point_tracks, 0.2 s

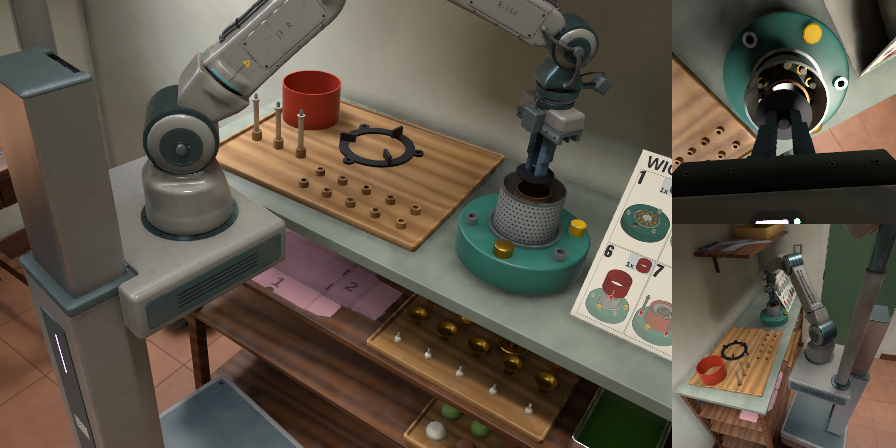R 350 -102 1161, -5 81 58, 40 55 -73, 15. Base. Camera 786, 4 -81 -59
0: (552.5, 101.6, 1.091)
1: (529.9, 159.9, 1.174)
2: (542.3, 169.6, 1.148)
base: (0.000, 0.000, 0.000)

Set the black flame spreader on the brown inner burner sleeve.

0: (554.8, 106.4, 1.093)
1: (533.1, 165.0, 1.174)
2: (543.9, 173.4, 1.152)
